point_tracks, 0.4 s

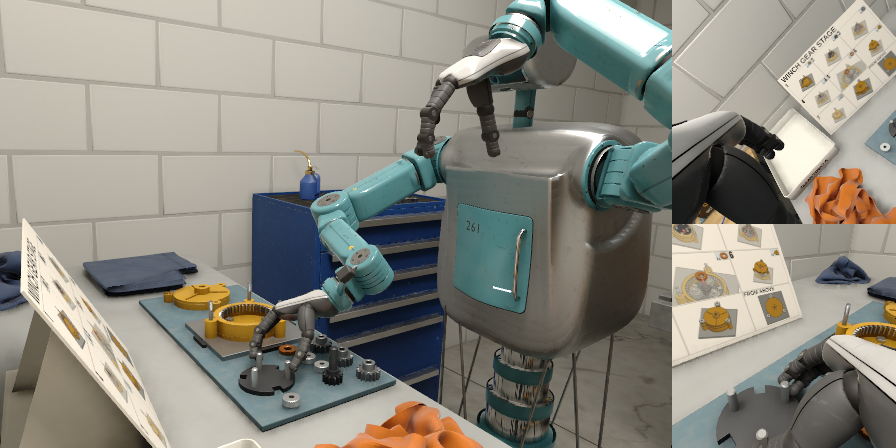R -101 226 848, -33 84 -42, -88 -11 46, 61, tips 15 10 124, 21 87 126, 4 85 125. L 159 -98 643, -4 98 18, 87 -5 49, 96, tips 15 12 123, 21 -106 124, 4 -106 125. Base. Camera 1226, 4 -98 -18
0: (300.5, 292.6, 0.899)
1: (295.3, 362.6, 0.829)
2: (255.6, 351.2, 0.867)
3: (0.015, 0.010, 0.124)
4: (0.021, 0.087, 0.126)
5: (0.004, 0.085, 0.125)
10: (467.6, 48.3, 0.621)
11: (492.0, 147.2, 0.671)
12: (423.7, 145.4, 0.615)
13: (0.015, 0.012, 0.123)
14: (0.021, -0.106, 0.124)
15: (0.004, -0.106, 0.125)
base: (0.000, 0.000, 0.000)

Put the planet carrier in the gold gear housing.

0: (300.9, 269.3, 0.896)
1: (290.2, 336.5, 0.830)
2: (259.0, 327.8, 0.862)
3: (0.017, 0.035, 0.121)
4: (0.020, 0.070, 0.125)
5: (0.005, 0.076, 0.124)
10: (467.6, 48.2, 0.621)
11: (492.1, 147.1, 0.671)
12: (423.8, 145.3, 0.615)
